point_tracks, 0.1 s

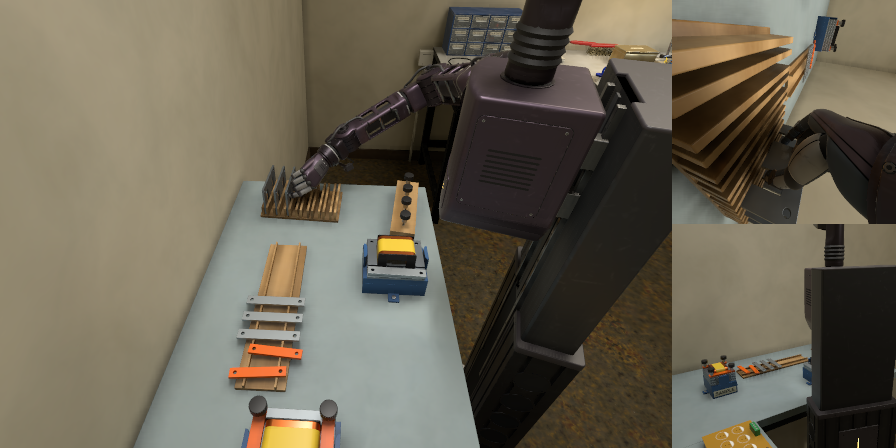R -116 -94 1031, -82 37 44, -10 66 -75, 25, tips 12 14 105, 12 65 105, 5 36 62, -8 34 56, -18 33 50. Base. Camera 662, 1 -75 -66
0: (328.1, 169.0, 0.979)
1: (293.7, 183.5, 1.048)
2: (290.6, 193.1, 1.014)
3: (0.012, 0.014, 0.105)
4: (0.012, 0.065, 0.105)
5: (0.005, 0.036, 0.062)
6: (-0.008, 0.034, 0.056)
7: (-0.018, 0.033, 0.050)
base: (0.000, 0.000, 0.000)

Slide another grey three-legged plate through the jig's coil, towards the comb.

0: (328.0, 168.9, 0.979)
1: (293.1, 185.1, 1.041)
2: (291.1, 191.3, 1.020)
3: (0.013, 0.021, 0.104)
4: (0.013, 0.058, 0.104)
6: (-0.008, 0.034, 0.055)
7: (-0.018, 0.033, 0.049)
